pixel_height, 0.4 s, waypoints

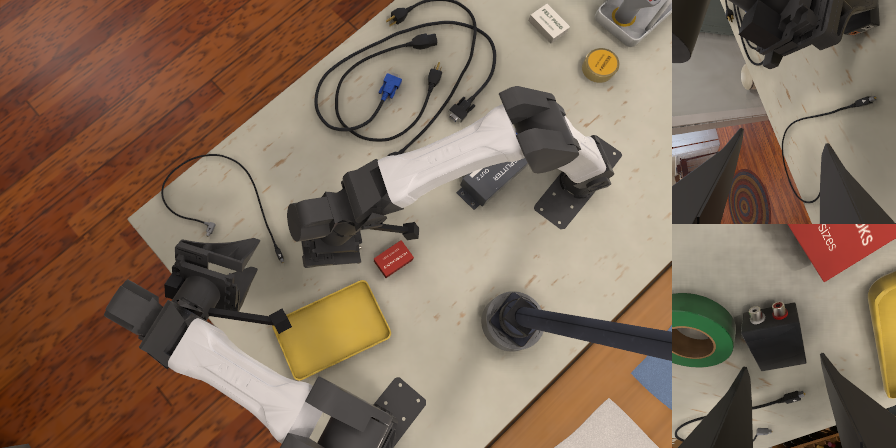R -47 1030 256, -38 92 -6, 16 0 -99, 56. L -178 895 200, 23 56 79, -20 83 -53, 62. Camera 1070, -5 96 27, 100 5 0

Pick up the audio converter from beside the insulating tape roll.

R335247019499501500499 L252258174500501500500
